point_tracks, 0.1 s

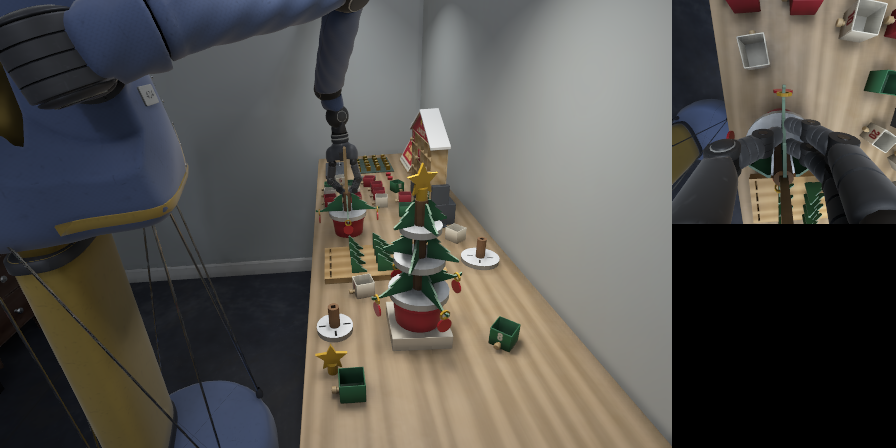R 37 -117 1343, 13 92 38, 99 -10 -8, 0, tips 0 -11 176, 15 9 178, -15 10 177. Base. Camera 611, -6 -90 -43
0: (341.4, 157.5, 1.298)
1: (342.7, 190.7, 1.344)
2: (348.2, 190.1, 1.342)
3: (0.000, -0.011, 0.176)
4: (0.015, 0.009, 0.178)
5: (-0.015, 0.010, 0.177)
base: (0.000, 0.000, 0.000)

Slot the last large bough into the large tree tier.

0: (341.6, 159.0, 1.299)
1: (342.8, 192.2, 1.345)
2: (348.4, 191.6, 1.343)
3: (0.000, 0.007, 0.167)
4: (0.015, -0.008, 0.170)
5: (-0.015, -0.006, 0.169)
